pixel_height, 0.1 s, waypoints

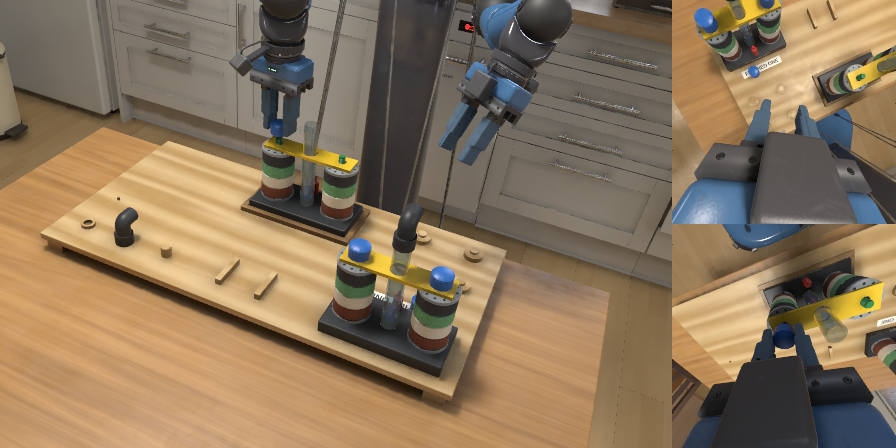R -51 543 992, 0 100 0, 85 0 -53, 31. L 228 489 858, -42 87 -26, -52 0 85, 37. Base. Camera 741, 5 60 80, 100 -8 0

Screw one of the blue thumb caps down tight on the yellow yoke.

R279129187500500499495 L457148252 B500500500
